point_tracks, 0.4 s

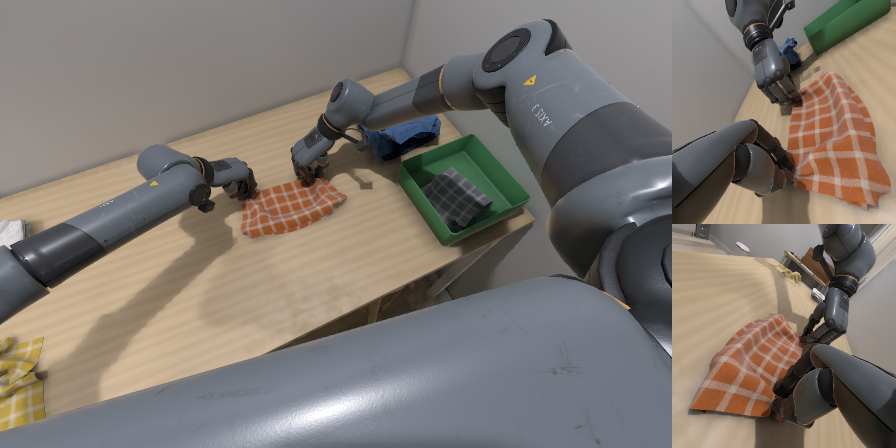R -60 -121 785, 1 45 89, -93 32 -15, 0, tips 16 35 124, 24 51 125, 6 50 125, -13 48 121. L -225 -71 757, 1 46 89, -65 67 -34, 0, tips 16 -42 123, 24 -56 124, 6 -46 123, -13 -48 121. Base. Camera 662, 0 -46 -89
0: (307.2, 144.0, 0.678)
1: (315.3, 174.6, 0.787)
2: (307.9, 177.0, 0.784)
3: (0.016, 0.035, 0.124)
4: (0.024, 0.051, 0.125)
5: (0.006, 0.050, 0.125)
6: (-0.013, 0.048, 0.121)
10: (228.3, 163.3, 0.650)
11: (240.5, 196.7, 0.754)
12: (246.7, 191.5, 0.760)
13: (0.016, -0.042, 0.123)
14: (0.024, -0.056, 0.124)
15: (0.006, -0.046, 0.123)
16: (-0.013, -0.048, 0.121)
base: (0.000, 0.000, 0.000)

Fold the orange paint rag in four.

0: (307.7, 144.4, 0.680)
1: (315.7, 174.9, 0.789)
2: (308.4, 177.3, 0.786)
3: (0.019, 0.059, 0.114)
4: (0.023, 0.039, 0.120)
5: (0.006, 0.045, 0.122)
6: (-0.013, 0.051, 0.122)
10: (228.1, 163.7, 0.651)
11: (240.4, 197.1, 0.754)
12: (246.5, 191.9, 0.761)
13: (0.019, -0.063, 0.114)
14: (0.023, -0.045, 0.120)
15: (0.006, -0.047, 0.122)
16: (-0.013, -0.051, 0.122)
